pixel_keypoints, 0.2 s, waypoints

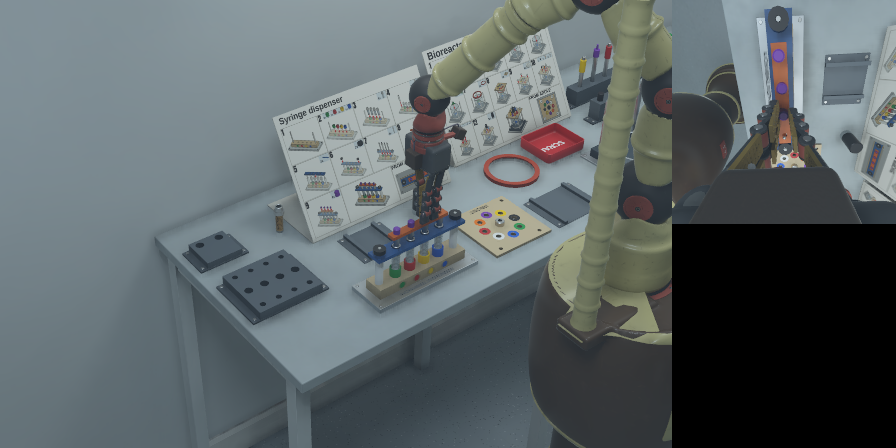R 189 -28 2210, 2 81 59, -59 -47 66, 13. Base. Camera 1460, -1 -81 -59

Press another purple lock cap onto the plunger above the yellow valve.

R590409500596487498581471502 B500500500
